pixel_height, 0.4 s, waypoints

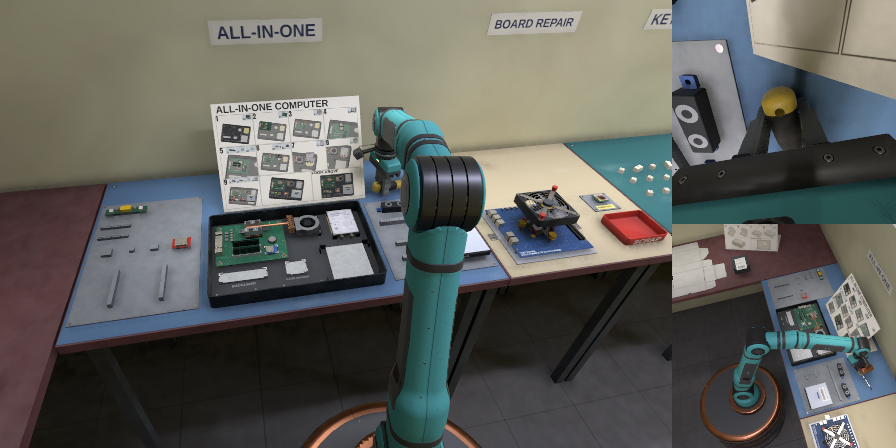R 168 776 1078, 1 100 0, -40 1 92, 32. Camera 786, 2 65 76, 100 -3 0

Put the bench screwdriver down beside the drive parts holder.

R381188009499500501514
